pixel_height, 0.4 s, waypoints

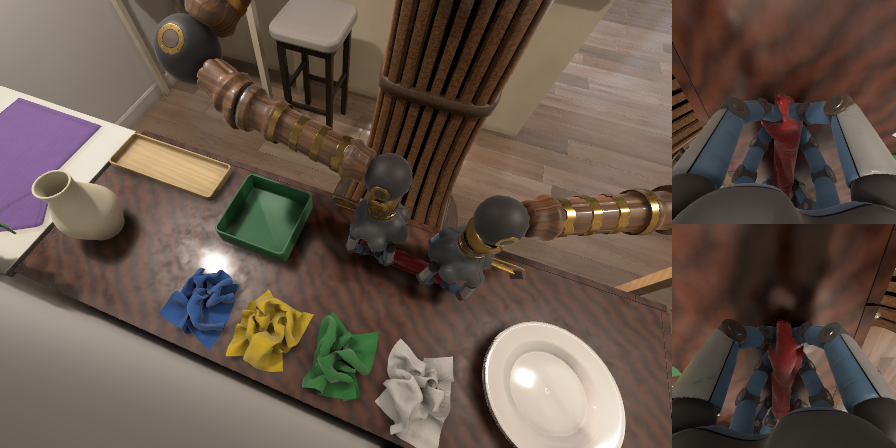R 110 725 318, 4 100 -2, 93 -3 37, 24, tips 0 -22 177, 19 1 177, 1 22 178, -19 0 176. L 265 728 249, -3 100 2, 36 3 -93, 28, tips 0 22 175, 17 1 174, 4 -26 178, -27 3 178. Base. Camera 745, 2 88 47, 100 -2 0

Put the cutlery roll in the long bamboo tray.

R373246016501500501502t500499501i503499501m498500500r498500502 L439273016500500500485t500498499i496500498m497513494r515497493 B500500500
